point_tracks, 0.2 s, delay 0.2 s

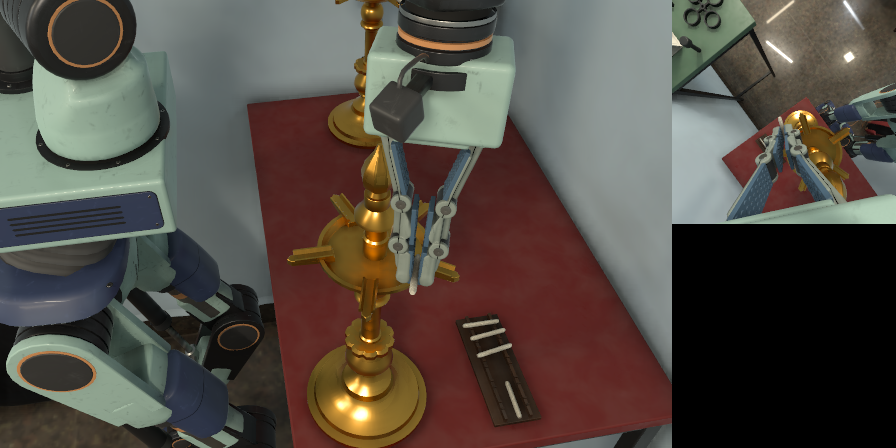R 67 28 545, -2 82 58, -98 -13 14, 5. Base. Camera 1466, 0 -70 -71
0: (432.3, 126.2, 0.475)
1: (431.2, 258.8, 0.543)
2: (401.7, 254.8, 0.546)
base: (0.000, 0.000, 0.000)

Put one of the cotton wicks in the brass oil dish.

0: (378.3, 146.9, 0.476)
1: (384.0, 261.3, 0.558)
2: (360.6, 258.9, 0.560)
